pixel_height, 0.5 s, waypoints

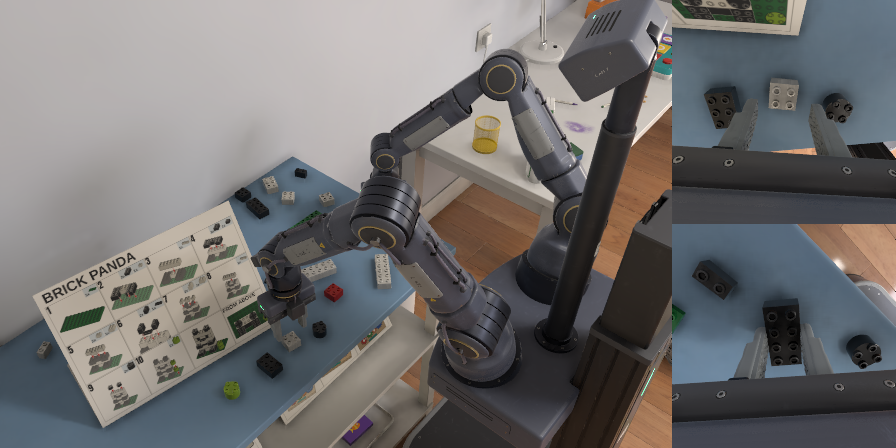R 82 1159 1246, 0 100 0, 100 0 4, 30. L -134 1135 900, 0 100 0, 81 0 59, 51. Base. Camera 1193, -2 68 73, 100 3 0

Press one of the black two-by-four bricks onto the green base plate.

R343215064500444500470 B500500500
